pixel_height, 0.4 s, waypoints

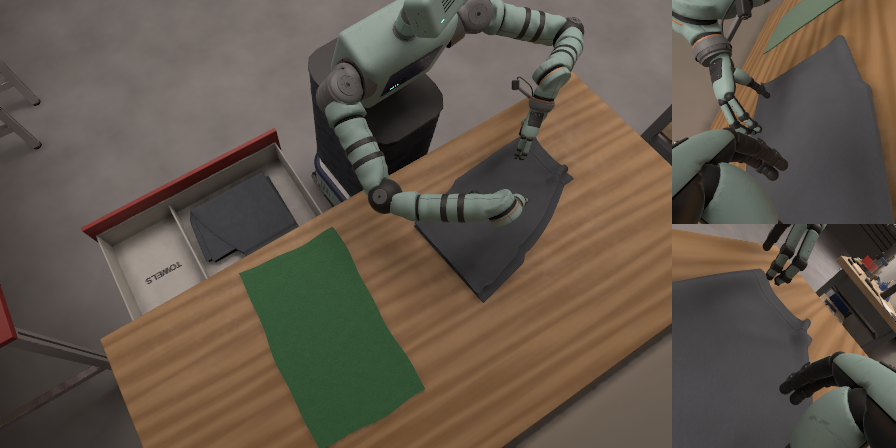R 426 1182 535, 0 100 0, 81 0 58, 70, tips 12 -2 105, 18 80 106, 3 81 105. L 486 1155 737, 0 100 -2, 27 2 96, 70, tips 13 2 104, 17 -80 105, 4 -80 105. Base. Camera 1424, -3 92 40, 100 3 0

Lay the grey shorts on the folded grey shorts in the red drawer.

R505212242500500500501t500500500i500499500m500500500 L476146264503552499500t500499500i500501500m500501500 B500500500
